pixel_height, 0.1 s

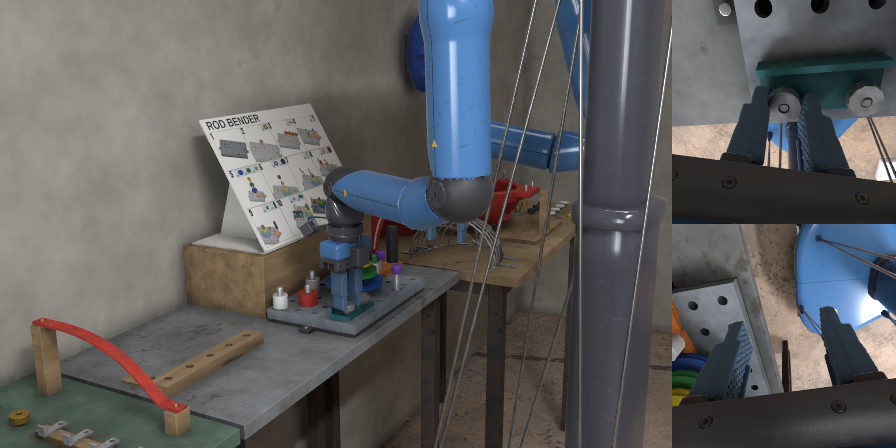R 225 408 1573, 0 100 0, 87 0 -50, 58. L 10 484 1386, 0 100 0, 71 0 71, 27. Base. Camera 546, -1 23 97, 100 2 0

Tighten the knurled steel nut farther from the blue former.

R446234138 L345299062500500500514 B500500500
